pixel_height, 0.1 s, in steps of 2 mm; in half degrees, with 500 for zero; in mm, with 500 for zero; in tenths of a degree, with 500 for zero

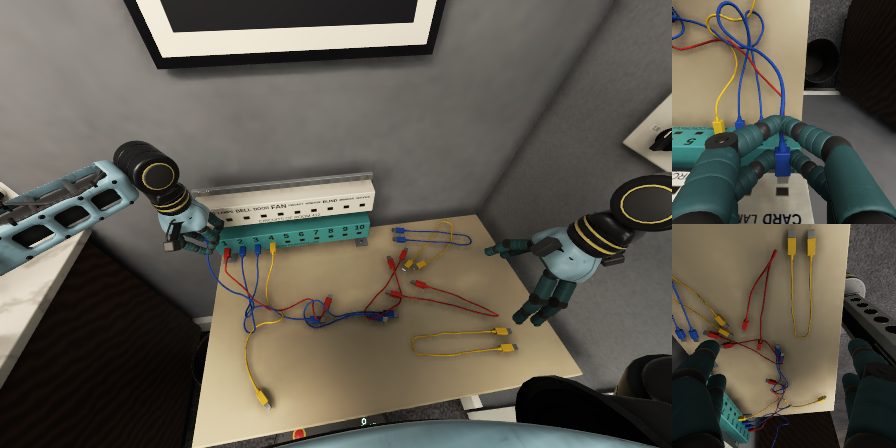R 327 427 212, -26 97 0, -2 0 -100, 112, tips 18 -66 131, 19 66 131, -19 66 131, -19 -66 131. L -297 471 329, 0 100 4, -99 1 -15, 0, tips 18 2 131, 19 -8 131, -19 -14 130, -19 11 130. Base. Camera 1449, 0 77 63, 100 0 0

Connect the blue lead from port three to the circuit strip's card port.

R512281511t500500500i500500500m500500500r500500500 L206238489499501500500t500473480i500540468m500537475r500464474 B500500500
